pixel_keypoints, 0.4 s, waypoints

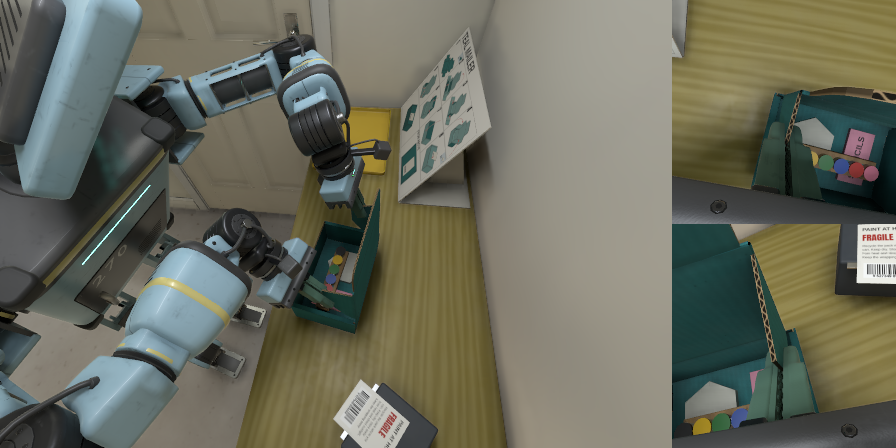R -15 140 555, 70 58 41, -36 79 -50, 2. L 52 -29 620, 39 59 71, -26 81 -53, 2. Base. Camera 668, -5 -55 -83

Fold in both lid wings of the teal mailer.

R444573558502611508499623513 L493428546527489514528481509 B500500500
